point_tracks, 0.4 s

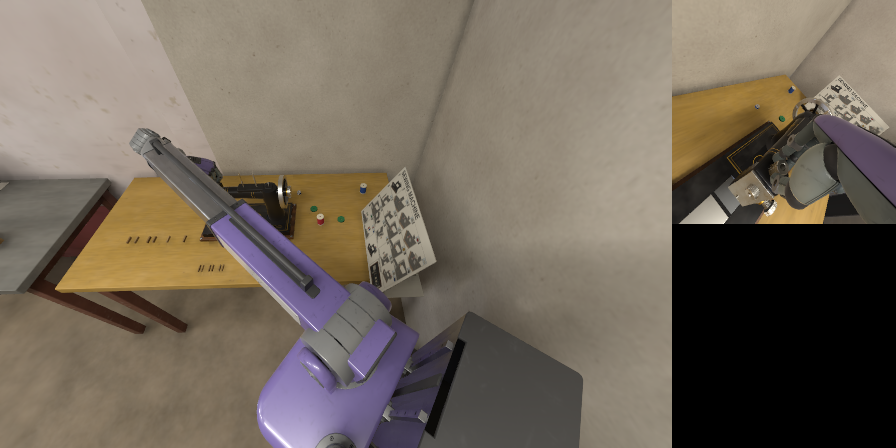R -463 -157 909, -1 61 79, 96 -23 18, 10, tips 14 35 121, 24 60 122, 6 60 123, -8 29 65, -17 31 56. Base. Head -55 52. Camera 1669, 0 -61 -79
0: (197.6, 154.7, 0.814)
1: (207.6, 182.1, 0.907)
2: (216.0, 180.5, 0.912)
3: (0.014, 0.035, 0.121)
4: (0.024, 0.060, 0.122)
5: (0.006, 0.060, 0.123)
6: (-0.008, 0.029, 0.065)
7: (-0.017, 0.031, 0.056)
base: (0.000, 0.000, 0.000)
head: (-0.958, 0.908)

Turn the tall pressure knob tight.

0: (197.6, 154.6, 0.815)
1: (207.6, 182.2, 0.907)
2: (216.2, 180.4, 0.913)
3: (0.014, 0.034, 0.121)
4: (0.024, 0.061, 0.122)
6: (-0.008, 0.028, 0.064)
7: (-0.017, 0.031, 0.057)
